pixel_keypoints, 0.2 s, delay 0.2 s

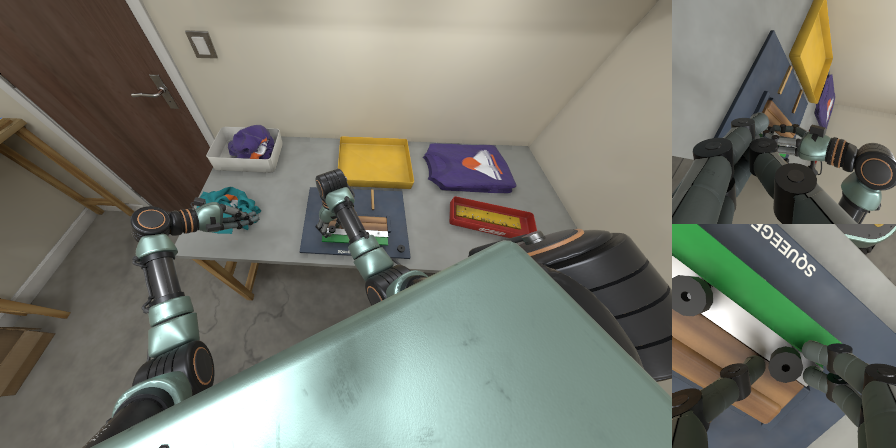R -13 15 812, 0 53 85, -79 52 -33, 29, tips 0 -24 145, 12 22 146, -12 23 146. L -252 -36 667, 69 -17 70, 40 -71 -57, 0, tips 0 -27 140, 12 -21 156, -12 -19 155. Base. Camera 1554, 0 -53 -85

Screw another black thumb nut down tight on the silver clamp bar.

R495476501495497503495511498t500504500i500496500m500496500 L371490500t500494496i500507500m500505498 B500500500
